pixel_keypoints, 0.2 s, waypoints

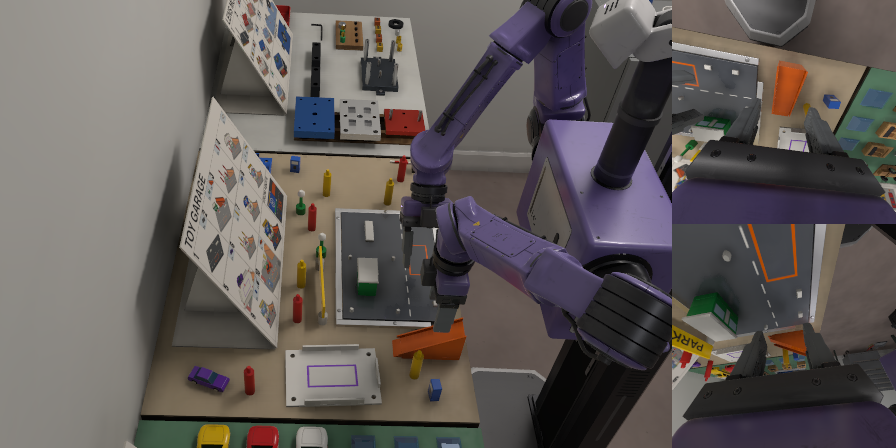R 168 72 1338, -5 97 24, 100 4 5, 52. L 183 151 1217, -6 72 70, 0 70 -72, 62. Base. Camera 1058, 6 -72 -69

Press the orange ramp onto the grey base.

R590464500 L613569508605664507600609507 B500500500
